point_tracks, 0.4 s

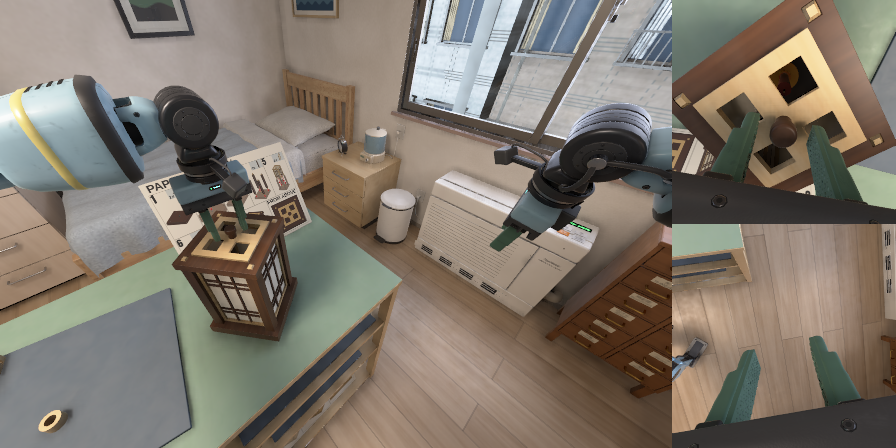R 318 21 465, 0 56 83, 69 -60 41, 44. L -207 9 479, 0 75 66, -81 39 -44, 42. Base. Camera 607, 0 -75 -66
0: (549.2, 191.9, 0.366)
1: (496.4, 245.0, 0.452)
2: (510.3, 223.9, 0.478)
10: (207.2, 172.7, 0.400)
11: (211.9, 234.1, 0.465)
12: (244.0, 221.3, 0.493)
base: (0.000, 0.000, 0.000)

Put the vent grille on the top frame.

0: (549.1, 191.9, 0.366)
1: (496.4, 245.0, 0.453)
2: (510.3, 223.9, 0.478)
10: (190.7, 130.1, 0.354)
11: (198.4, 204.7, 0.420)
12: (234.6, 192.4, 0.447)
